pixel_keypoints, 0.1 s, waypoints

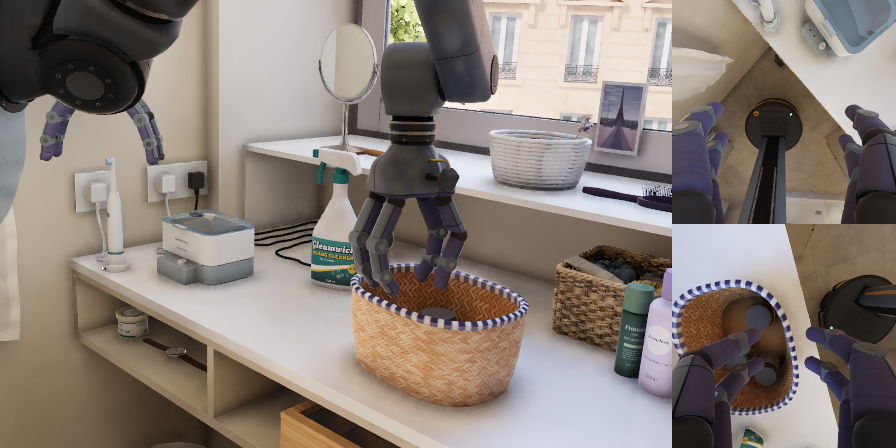R 95 70 957, -1 98 19, -88 8 -47, 57, tips 22 -39 176, 22 37 176, -22 38 176, -22 -38 176. L -394 -123 1214, -4 97 24, 100 3 2, 151, tips 22 88 176, 22 -88 176, -22 -88 176, -22 88 176. Camera 1313, 4 -97 -24

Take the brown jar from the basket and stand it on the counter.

R602442533628576495569574526t500500500i500501499m500501500r500499500 L266283501320393500219388501
